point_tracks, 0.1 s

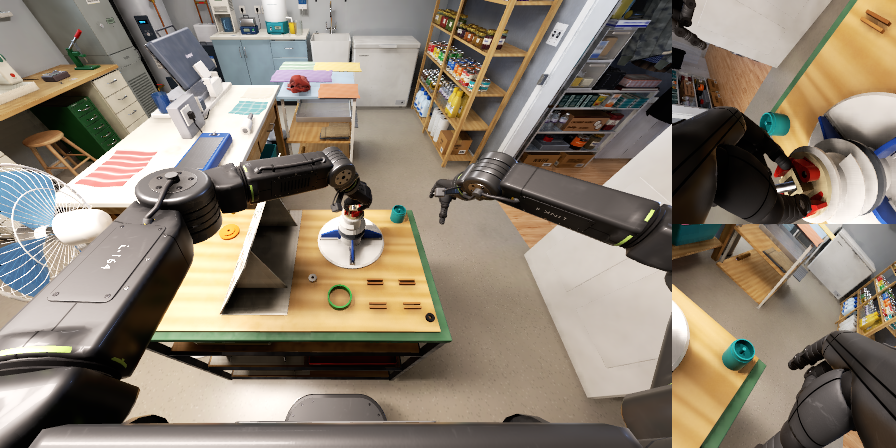R 278 -46 618, 0 66 75, 0 -75 66, 61, tips 13 -11 103, 12 89 104, 6 37 62, -8 34 56, -18 32 50. L 53 -47 671, -23 37 90, -97 -1 -25, 15, tips 13 -20 105, 13 -59 105, 5 -37 62, -9 -34 56, -18 -33 50. Base. Head 0 49. Camera 667, 0 -66 -75
0: (452.6, 169.7, 0.528)
1: (440.2, 217.0, 0.592)
2: (431.4, 196.3, 0.645)
3: (0.013, -0.011, 0.103)
4: (0.012, 0.089, 0.104)
5: (0.006, 0.037, 0.062)
6: (-0.008, 0.034, 0.056)
7: (-0.018, 0.032, 0.050)
10: (367.1, 186.8, 0.563)
11: (347.0, 207.1, 0.667)
12: (358.2, 207.5, 0.676)
13: (0.013, -0.020, 0.105)
14: (0.013, -0.059, 0.105)
15: (0.005, -0.037, 0.062)
16: (-0.009, -0.034, 0.056)
17: (-0.018, -0.033, 0.050)
base: (0.000, 0.000, 0.000)
head: (-0.002, 0.848)

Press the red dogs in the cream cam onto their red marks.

0: (452.5, 169.7, 0.528)
1: (440.1, 217.0, 0.592)
2: (431.3, 196.3, 0.645)
6: (-0.008, 0.034, 0.055)
7: (-0.018, 0.032, 0.049)
10: (366.7, 187.9, 0.565)
11: (346.8, 208.0, 0.669)
12: (357.9, 208.4, 0.678)
15: (0.005, -0.036, 0.061)
16: (-0.009, -0.034, 0.055)
head: (0.000, 0.848)
